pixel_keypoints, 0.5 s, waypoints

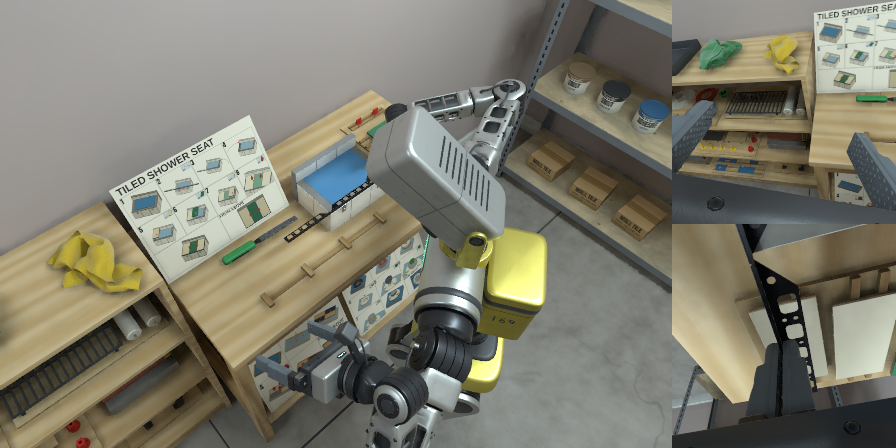R 217 -203 1507, 26 38 89, -66 -60 45, 2. L -74 197 807, -78 -19 59, 62 -30 73, 110. Base. Camera 1196, 0 -60 -80

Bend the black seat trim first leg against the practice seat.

R563366501568398504565395501 L512719500 B500500500
